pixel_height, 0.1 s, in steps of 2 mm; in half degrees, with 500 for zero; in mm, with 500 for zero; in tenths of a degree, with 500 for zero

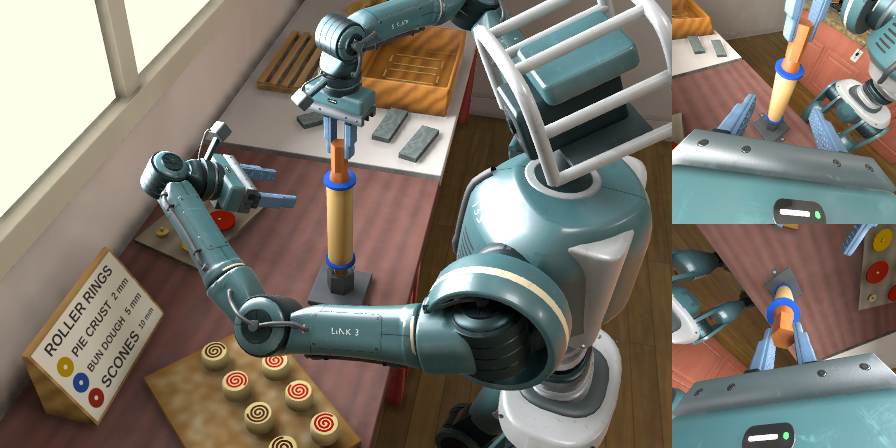R 9 722 1057, 1 100 1, -84 0 54, 25. L -99 771 1005, 81 43 41, 45 -1 -89, 75. Base. Camera 1917, 0 65 76, 100 0 0

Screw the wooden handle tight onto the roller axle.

R339147597500556501489 L277187573 B500500500
